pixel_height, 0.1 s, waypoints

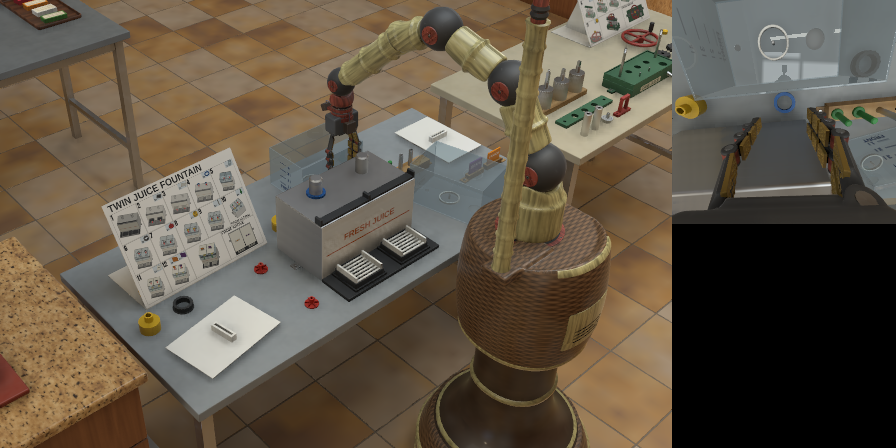R 32 1481 2242, 2 100 -3, 78 0 62, 74. Base. Camera 1616, 1 61 79, 100 -1 0

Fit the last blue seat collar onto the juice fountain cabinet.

R341175091501499501500 B500500500
